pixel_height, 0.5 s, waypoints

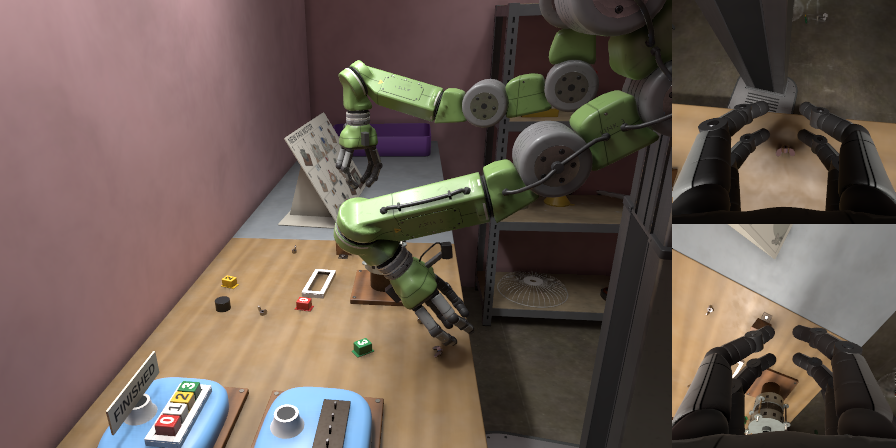R 47 389 1263, 0 100 0, 94 0 35, 19, tips 19 -17 146, 18 18 146, -18 18 147, -18 -18 147. L 194 505 764, 66 75 -5, -8 0 -100, 33, tips 18 24 147, 18 -25 147, -18 -25 147, -18 25 147. Base. Camera 563, -1 37 93, 100 4 0

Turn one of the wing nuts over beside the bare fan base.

R358180175500500500501t500500500i500501500m500500500r500500500 L443324043501497507498t500500500i500501500m500500500r500500500 B500500500
